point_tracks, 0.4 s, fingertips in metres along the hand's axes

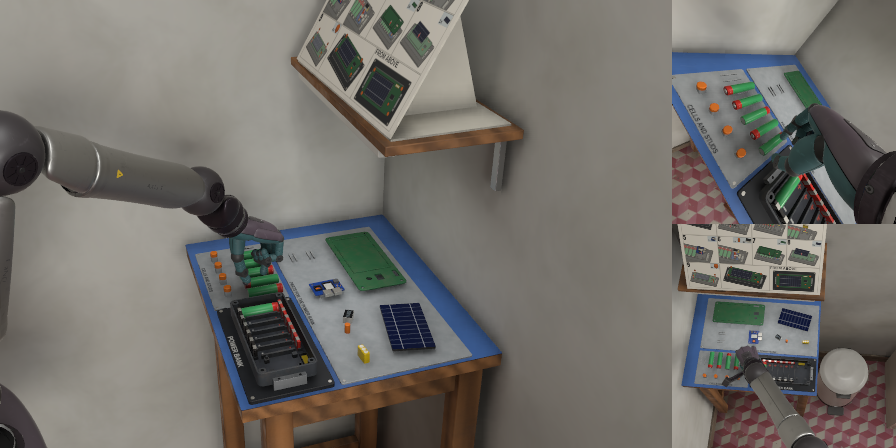R -144 86 1372, 1 88 47, 67 -35 65, 14, tips 15 26 125, 15 66 126, 6 43 74, -10 41 66, -21 39 60. Base. Camera 771, 0 -89 -47
0: (250.1, 211.5, 1.316)
1: (247.3, 274.9, 1.361)
2: (261.4, 267.4, 1.384)
3 thumb: (0.015, 0.026, 0.125)
4 index: (0.015, 0.066, 0.126)
5 middle: (0.006, 0.043, 0.074)
6 ring: (-0.010, 0.041, 0.066)
7 little: (-0.021, 0.039, 0.060)
base: (0.000, 0.000, 0.000)

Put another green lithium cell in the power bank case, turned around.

0: (246.1, 191.1, 1.385)
1: (247.9, 252.0, 1.431)
2: (251.4, 243.7, 1.458)
3 thumb: (0.015, 0.028, 0.125)
4 index: (0.015, 0.065, 0.125)
5 middle: (0.006, 0.043, 0.075)
6 ring: (-0.010, 0.040, 0.066)
7 little: (-0.021, 0.040, 0.060)
